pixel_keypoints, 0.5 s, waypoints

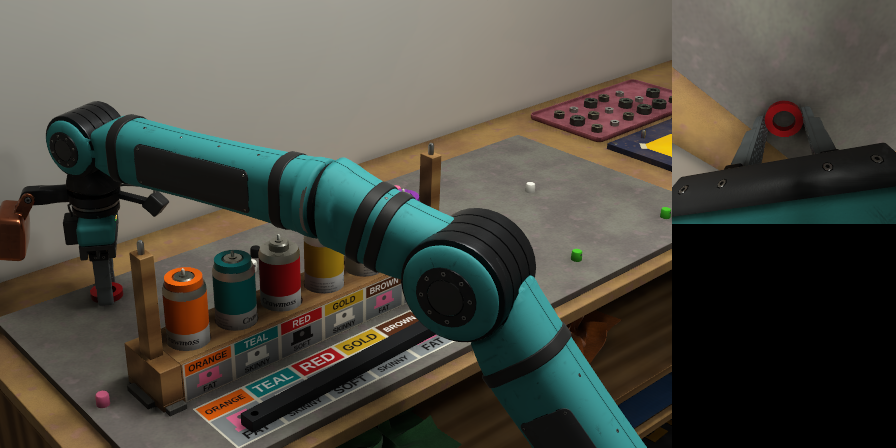R -324 89 1431, 1 90 44, 16 44 -89, 44. Base. Camera 738, -1 -90 -44

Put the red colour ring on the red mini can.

R260327446271441446269466450 B500500500
